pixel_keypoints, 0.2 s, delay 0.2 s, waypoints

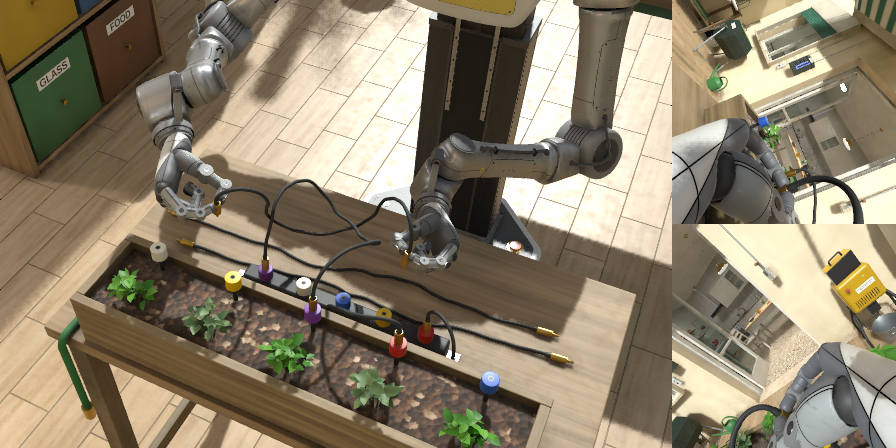R -176 -27 1182, 82 52 -23, -57 70 -43, 0, tips 18 41 121, 19 62 122, 7 48 67, -11 47 60. L 108 50 1231, -71 32 -62, -66 -62 44, 0, tips 18 -41 121, 19 -62 122, 7 -49 68, -11 -47 60. Base. Camera 1097, 1 -69 -72

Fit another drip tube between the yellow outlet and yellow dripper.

R327441495391488484380504481t504533480i507470479m500500501r500500500 L592506500546557499559570499t504467481i506530477m500500500r500500500 B501500500
